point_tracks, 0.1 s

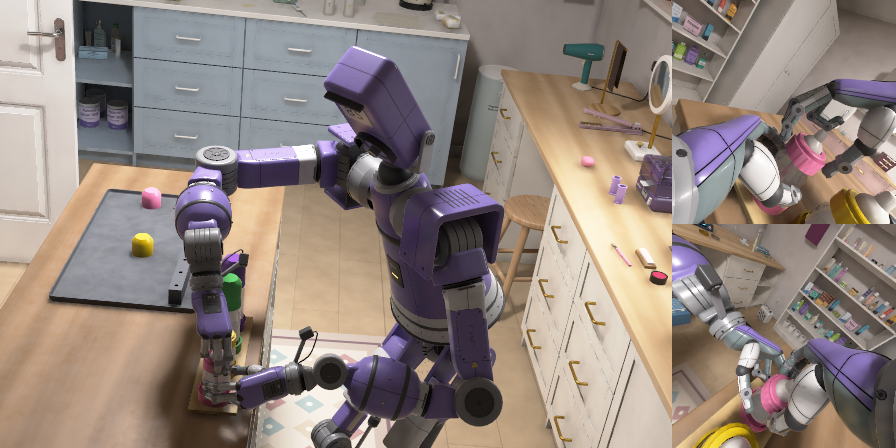R -232 262 1740, -10 88 46, 30 47 -83, 57, tips 15 10 124, 24 82 125, 6 82 125, -10 40 66. L -232 306 1758, -85 -2 53, 51 -35 79, 49, tips 15 -13 124, 23 -77 125, 6 -78 125, -10 -42 56. Base. Camera 1155, 10 -88 -46
0: (218.8, 306.1, 1.684)
1: (212.6, 346.0, 1.772)
2: (220.0, 369.7, 1.708)
3: (0.015, 0.010, 0.124)
4: (0.024, 0.082, 0.125)
5: (0.006, 0.082, 0.125)
6: (-0.010, 0.040, 0.066)
10: (266.4, 385.6, 1.694)
11: (227.9, 369.9, 1.786)
12: (206.5, 387.0, 1.731)
13: (0.015, -0.013, 0.124)
14: (0.023, -0.077, 0.125)
15: (0.006, -0.078, 0.125)
16: (-0.010, -0.042, 0.056)
base: (0.000, 0.000, 0.000)

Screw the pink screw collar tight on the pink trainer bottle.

0: (218.8, 306.2, 1.684)
1: (205.8, 347.8, 1.765)
2: (227.2, 368.2, 1.714)
4: (0.024, 0.083, 0.125)
10: (266.4, 385.7, 1.694)
11: (225.7, 371.7, 1.780)
12: (208.8, 385.3, 1.737)
13: (0.018, -0.050, 0.114)
14: (0.022, -0.059, 0.121)
15: (0.005, -0.060, 0.119)
